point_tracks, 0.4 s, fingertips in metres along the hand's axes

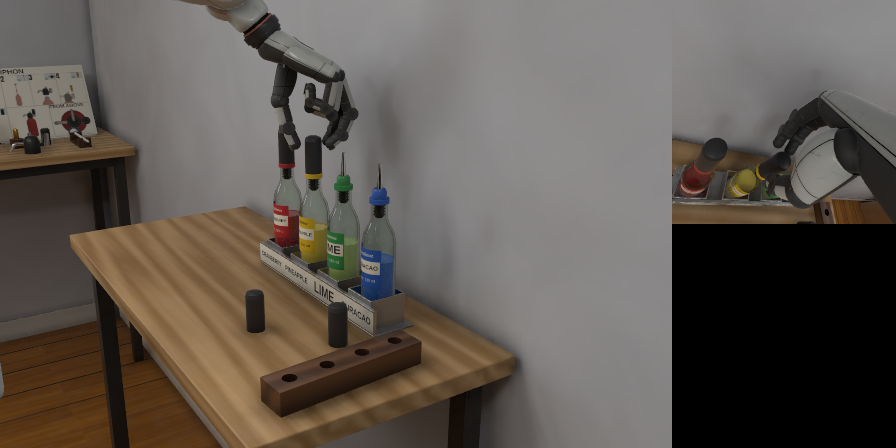R -41 -152 1254, 3 95 30, 98 -8 18, 41, tips 22 34 176, 35 96 178, 9 97 178, -14 59 84, -31 58 74. Base. Camera 507, -1 -95 -30
0: (309.3, 68.3, 1.218)
1: (294.9, 138.2, 1.249)
2: (328.6, 136.1, 1.259)
3 thumb: (0.022, 0.034, 0.176)
4 index: (0.035, 0.096, 0.178)
5 middle: (0.009, 0.097, 0.178)
6 ring: (-0.014, 0.059, 0.084)
7 little: (-0.031, 0.058, 0.074)
base: (0.000, 0.000, 0.000)

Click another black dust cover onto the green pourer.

0: (303.2, 41.2, 1.184)
1: (285.8, 113.7, 1.215)
2: (325.2, 112.2, 1.223)
3 thumb: (0.021, 0.032, 0.176)
4 index: (0.034, 0.102, 0.178)
5 middle: (0.009, 0.101, 0.178)
6 ring: (-0.014, 0.057, 0.092)
7 little: (-0.030, 0.054, 0.082)
